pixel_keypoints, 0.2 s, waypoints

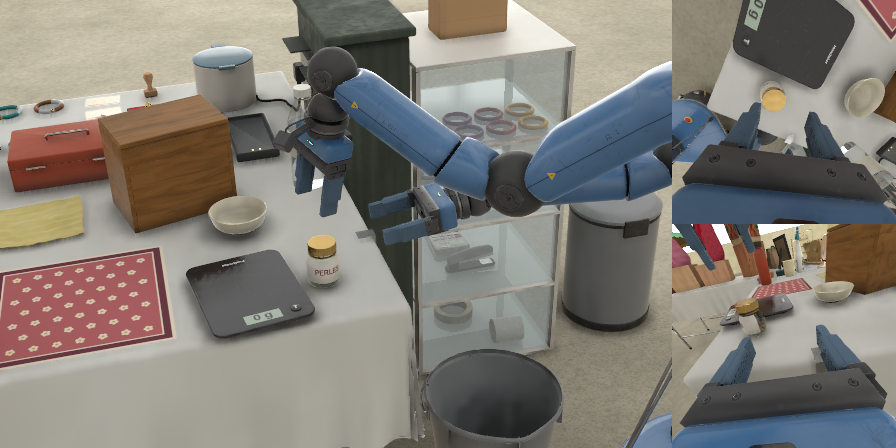R 83 -2 1704, -96 28 -10, -23 -48 85, 86. L -32 -44 1566, -12 82 56, -56 -52 64, 63. Camera 899, -5 -87 -50

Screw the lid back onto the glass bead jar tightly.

done
